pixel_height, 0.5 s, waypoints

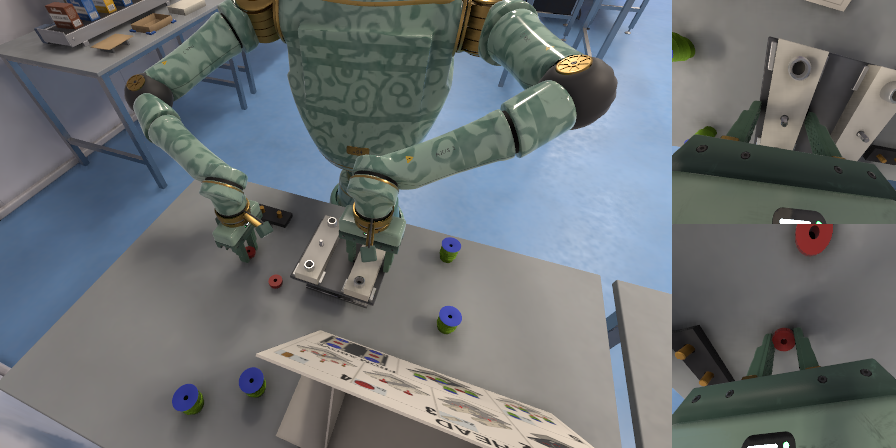R -221 641 472, 0 100 -1, -36 -1 -93, 28. L 53 567 392, 0 100 -1, -93 1 37, 62. Base. Camera 655, -2 76 65, 100 3 0

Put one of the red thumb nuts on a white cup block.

R247247026500500500486 L369254107500500500500 B500500500
